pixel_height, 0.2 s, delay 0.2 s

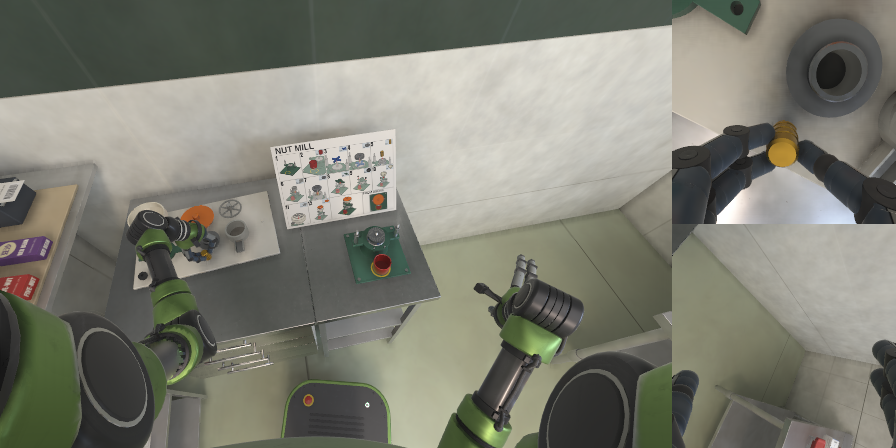R 415 671 258, 42 62 66, 33 -78 52, 126, tips 0 -75 146, 12 74 147, -12 74 147. L -430 861 447, 0 100 0, 75 0 66, 13, tips 0 16 145, 12 -15 147, -12 -12 146. Base. Camera 918, 0 84 55, 100 0 0

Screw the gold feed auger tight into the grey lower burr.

R508286247500500500500t500500500i500500500m500500500 L202250073500500500487t500486494i500513495m500510496 B500500500
